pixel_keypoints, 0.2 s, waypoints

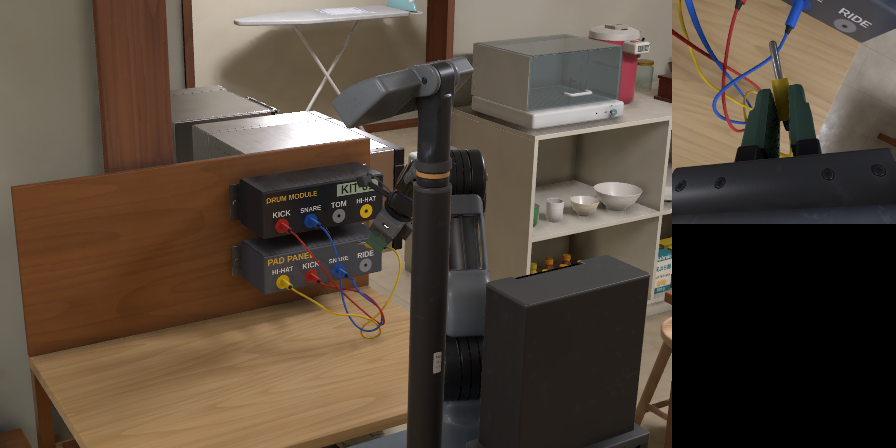R 90 36 2257, -40 64 66, 47 -48 74, 12. Base. Camera 987, 0 -95 -33

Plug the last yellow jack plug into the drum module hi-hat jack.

R558455507539510514544503509 B500500500
